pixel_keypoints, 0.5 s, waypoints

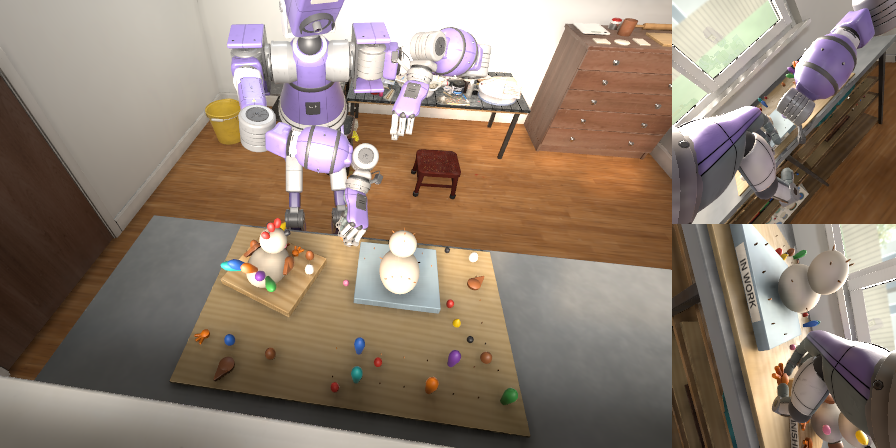R 14 42 921, -54 70 46, 32 68 -66, 6, tips 17 30 107, 18 59 108, 6 44 68, -10 42 60. L 171 -241 931, 0 70 72, 42 -65 63, 26, tips 17 -18 106, 16 -75 108, 6 -43 74, -10 -40 66. Base. Camera 728, 0 -70 -72

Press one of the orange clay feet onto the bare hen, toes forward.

R543454498524517467531521477t500501499i500497499m500500501r500500500 L568302500564359503558374497t500501500i500499500m500500500r500500499
